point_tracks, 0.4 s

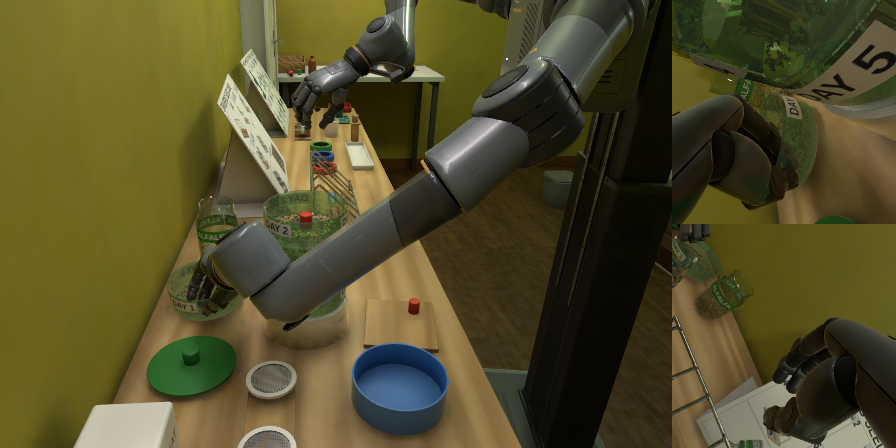R -44 -218 1035, -33 75 57, -83 6 -56, 24, tips 17 26 124, 25 67 125, 6 68 125, -14 67 121. L -196 125 752, -51 73 46, 8 57 -82, 0, tips 17 -40 122, 24 -53 124, 6 -51 123, -13 -54 121. Base. Camera 1273, 1 -90 -43
0: (332.8, 68.5, 0.966)
1: (323.2, 121.5, 1.047)
2: (305.5, 120.4, 1.023)
3: (0.017, 0.026, 0.124)
4: (0.025, 0.067, 0.125)
5: (0.006, 0.068, 0.125)
6: (-0.014, 0.067, 0.121)
10: (241.8, 249.3, 0.697)
11: (208.0, 308.1, 0.744)
12: (209.8, 299.0, 0.760)
13: (0.017, -0.040, 0.122)
14: (0.024, -0.053, 0.124)
15: (0.006, -0.051, 0.123)
16: (-0.013, -0.054, 0.121)
base: (0.000, 0.000, 0.000)

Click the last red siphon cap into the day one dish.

0: (346.0, 84.2, 0.919)
1: (338.1, 139.8, 0.999)
2: (318.1, 139.6, 0.972)
3: (0.017, 0.025, 0.124)
4: (0.025, 0.069, 0.125)
5: (0.006, 0.069, 0.125)
6: (-0.014, 0.069, 0.121)
10: (237.5, 203.8, 0.666)
11: (202.5, 268.1, 0.713)
12: (204.4, 259.4, 0.729)
13: (0.023, -0.076, 0.102)
14: (0.022, -0.032, 0.113)
15: (0.006, -0.041, 0.118)
16: (-0.012, -0.047, 0.118)
